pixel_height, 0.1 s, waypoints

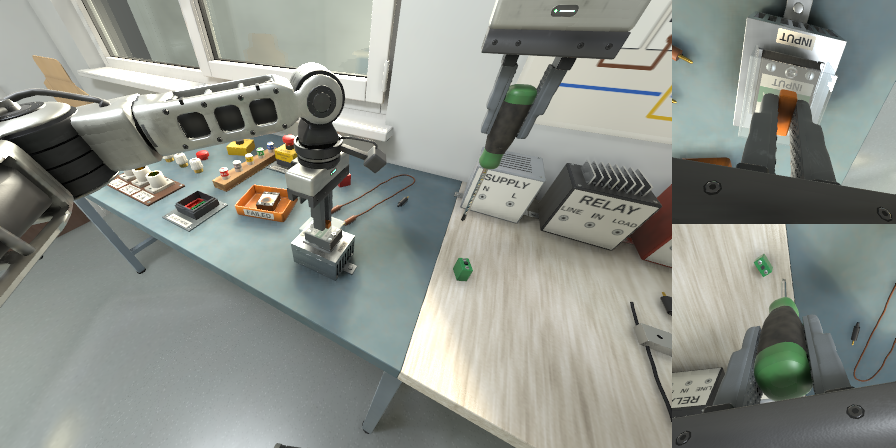R 213 110 308, 0 100 0, -91 0 41, 29. L -25 291 334, 0 100 0, -49 0 -87, 11. Base. Head 6 42. Camera 398, 0 67 74, 100 0 0

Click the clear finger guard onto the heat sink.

R506123287500500500489 L322226088500499500489 B500500500 E502499
